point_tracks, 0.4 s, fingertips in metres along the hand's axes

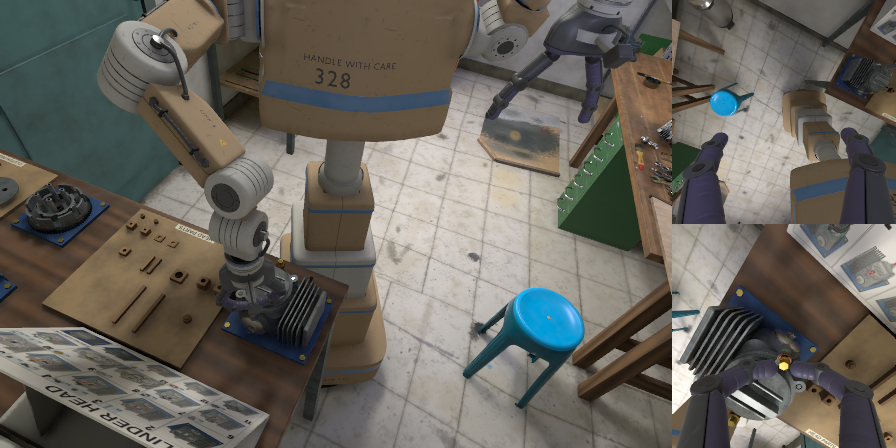R -158 157 769, -7 65 76, -97 14 -21, 13, tips 0 -15 130, 0 14 131. L 307 -167 604, -10 66 74, -99 0 -13, 126, tips 0 75 146, 0 -74 147. Base. Camera 790, 10 -66 -74
0: (245.9, 270.1, 0.678)
1: (260.6, 303.9, 0.773)
2: (243.3, 307.0, 0.766)
3 thumb: (0.000, -0.015, 0.130)
4 index: (0.000, 0.014, 0.131)
10: (585.4, 30.2, 0.515)
11: (494.4, 109.6, 0.595)
12: (584.5, 113.6, 0.614)
13 thumb: (0.000, 0.075, 0.146)
14 index: (0.000, -0.074, 0.147)
base: (0.000, 0.000, 0.000)

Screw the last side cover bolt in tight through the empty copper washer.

0: (246.2, 269.8, 0.679)
1: (257.6, 304.4, 0.772)
2: (246.9, 306.0, 0.768)
3 thumb: (0.000, -0.008, 0.130)
4 index: (0.000, 0.008, 0.130)
10: (585.4, 30.2, 0.515)
11: (494.5, 109.6, 0.595)
12: (584.5, 113.6, 0.614)
